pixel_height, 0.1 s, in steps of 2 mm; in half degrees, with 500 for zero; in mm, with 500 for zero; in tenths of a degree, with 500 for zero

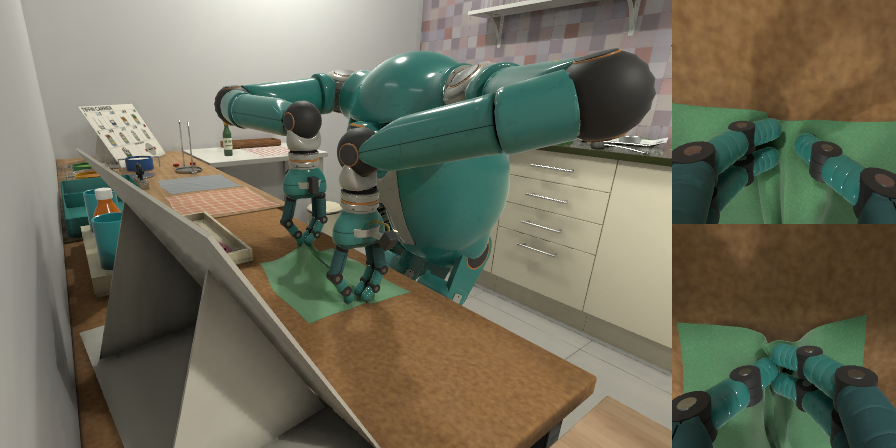R -59 287 767, 2 100 0, 85 -2 52, 0, tips 0 -13 146, 12 -1 146, -12 -2 145. L 38 320 594, 0 100 1, -85 0 -53, 10, tips 0 16 147, 12 -10 147, -12 -11 147. Base. Camera 1138, 0 32 95, 100 -1 0

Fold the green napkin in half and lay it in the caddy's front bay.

R306236426500500500501t500521489i500486493m500487493 L359291407501500499490t500493499i500506500m500505500 B500500500
